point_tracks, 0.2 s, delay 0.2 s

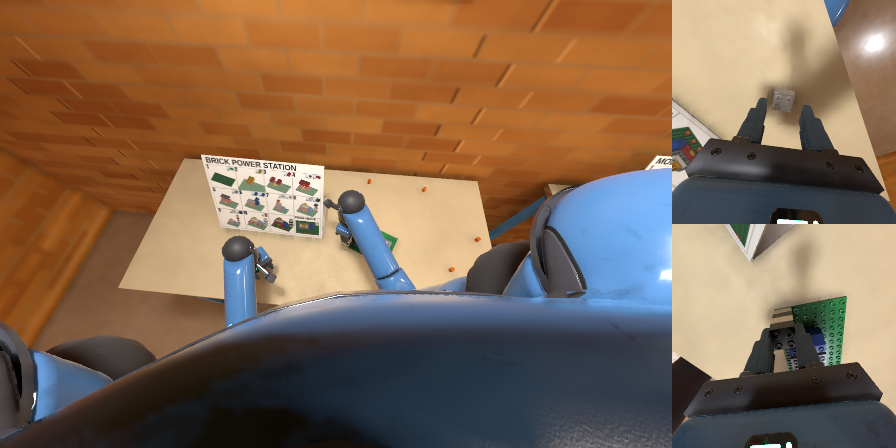R 42 39 827, 0 43 90, 48 -79 38, 30. L -257 164 794, 0 43 90, -75 60 -28, 47. Base. Camera 1583, 0 -44 -90
0: (348.0, 219.0, 0.719)
1: (343.1, 239.2, 0.817)
2: (349.4, 228.2, 0.836)
10: (250.9, 259.8, 0.685)
11: (254.4, 275.6, 0.784)
12: (270.2, 263.3, 0.803)
base: (0.000, 0.000, 0.000)

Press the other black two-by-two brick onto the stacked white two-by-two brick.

0: (348.0, 219.0, 0.719)
1: (344.9, 236.0, 0.823)
2: (347.6, 231.4, 0.832)
10: (254.2, 261.8, 0.711)
11: (257.2, 276.9, 0.810)
12: (272.4, 265.0, 0.829)
